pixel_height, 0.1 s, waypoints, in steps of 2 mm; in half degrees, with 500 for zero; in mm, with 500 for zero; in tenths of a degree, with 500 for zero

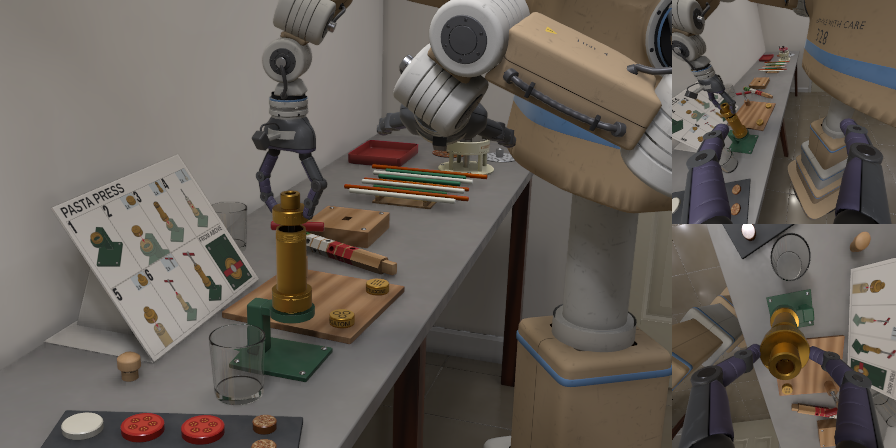R -72 412 1342, 0 100 0, -83 0 55, 51, tips 0 -33 146, 0 34 146. L 130 224 1027, 14 38 92, 98 6 -17, 126, tips 0 75 146, 0 -74 147. Base. Camera 1583, 0 31 95, 100 0 0

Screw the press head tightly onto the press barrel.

R290212581500500500485t500525492i500463487 L444133679500500500500 B501501501
